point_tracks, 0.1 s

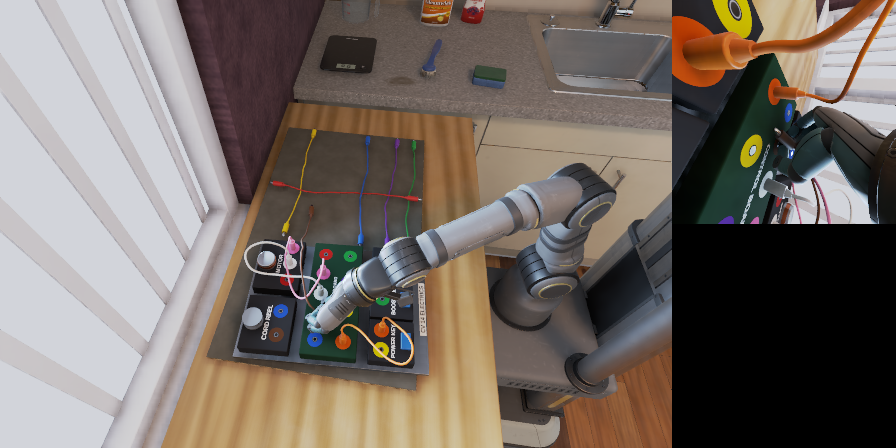R -38 164 730, -46 13 88, -61 67 -42, 0, tips 13 34 89, 16 41 90, 5 38 53. Base. Camera 1623, -1 -61 -79
0: (346.0, 316.5, 0.625)
1: (317.8, 307.6, 0.734)
2: (311.0, 315.9, 0.726)
3: (0.013, 0.034, 0.089)
4: (0.016, 0.041, 0.090)
5: (0.005, 0.038, 0.053)
base: (0.000, 0.000, 0.000)

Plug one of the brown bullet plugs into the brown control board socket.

0: (346.0, 316.6, 0.625)
1: (317.8, 307.7, 0.734)
2: (310.9, 316.0, 0.726)
3: (0.017, 0.048, 0.081)
4: (0.020, 0.028, 0.081)
5: (0.005, 0.038, 0.052)
